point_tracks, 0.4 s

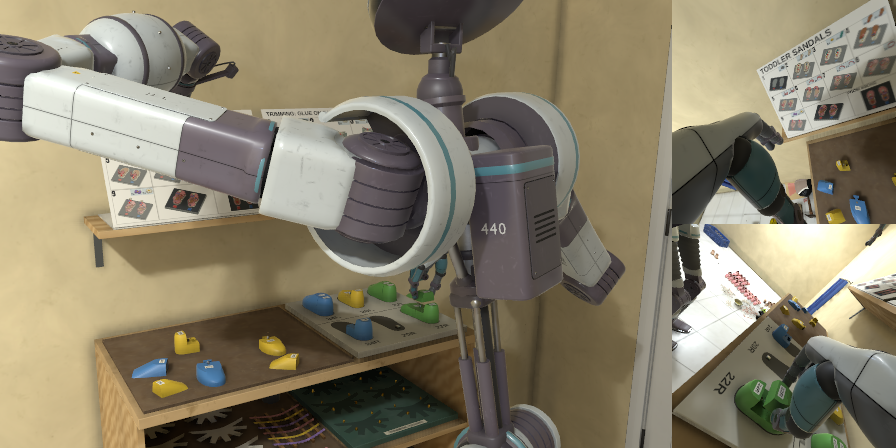R 249 195 1845, -12 93 35, -87 7 -49, 22, tips 21 27 153, 23 85 154, 9 55 80. L -348 -132 1354, 0 98 22, 77 14 -63, 119, tips 22 14 152, 30 -130 154, 6 -130 154. Camera 688, 0 -98 -22
0: (429.3, 253.0, 1.803)
1: (427.8, 290.3, 1.855)
2: (416.0, 292.1, 1.834)
3: (0.021, 0.027, 0.153)
4: (0.023, 0.085, 0.154)
5: (0.009, 0.055, 0.080)
10: (166.0, 101.9, 1.328)
11: (189.9, 162.8, 1.310)
12: (149.7, 157.4, 1.398)
13: (0.022, 0.014, 0.152)
14: (0.030, -0.130, 0.154)
15: (0.006, -0.130, 0.154)

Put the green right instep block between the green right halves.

0: (429.2, 257.4, 1.807)
1: (426.2, 295.0, 1.855)
2: (418.7, 296.3, 1.842)
3: (0.022, 0.044, 0.149)
4: (0.025, 0.068, 0.150)
5: (0.009, 0.055, 0.079)
10: (165.7, 102.0, 1.327)
11: (189.6, 162.9, 1.310)
12: (149.5, 157.6, 1.397)
